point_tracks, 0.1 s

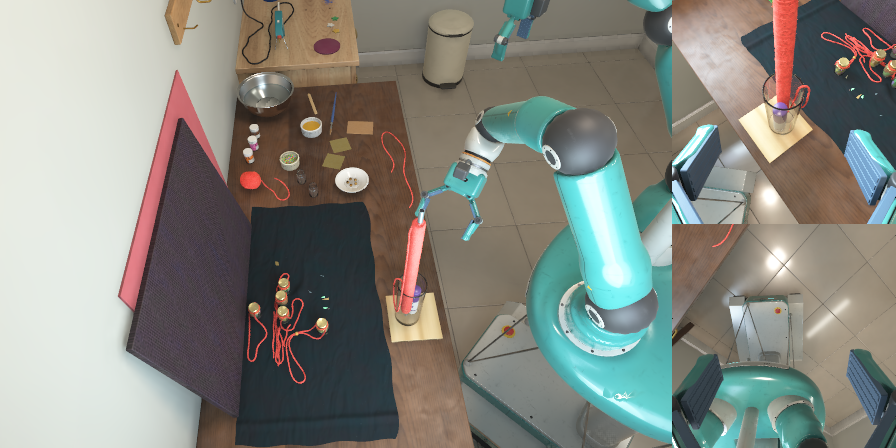R 381 -386 1016, 4 60 80, 67 -61 42, 96. L 218 8 967, -42 89 16, -81 -45 38, 96. Camera 1038, -4 -60 -80
0: (524.6, -7.9, 0.920)
1: (495.3, 59.0, 0.992)
2: (522.2, 35.0, 1.041)
10: (466.6, 174.8, 0.948)
11: (415.4, 214.7, 0.989)
12: (465.1, 240.0, 0.945)

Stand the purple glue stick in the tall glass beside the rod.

0: (524.4, -7.8, 0.920)
1: (495.1, 59.0, 0.992)
2: (522.0, 35.1, 1.041)
10: (467.4, 172.5, 0.948)
11: (416.2, 212.7, 0.989)
12: (466.1, 237.7, 0.945)
